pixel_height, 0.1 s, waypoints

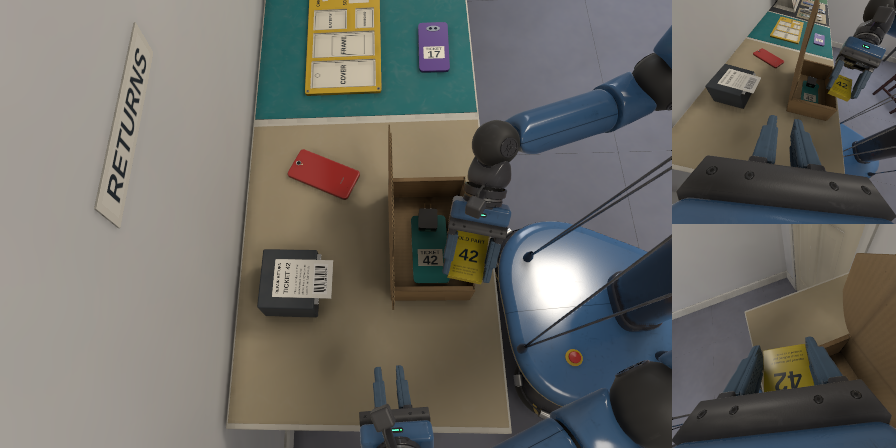R 155 891 277, -19 61 -77, -97 0 25, 59. L 12 822 87, -5 56 83, 100 0 7, 21. Base. Camera 1038, -8 92 38, 100 8 0

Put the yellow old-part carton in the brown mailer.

R466269147500500500498 L389378216500500500500 B466506448
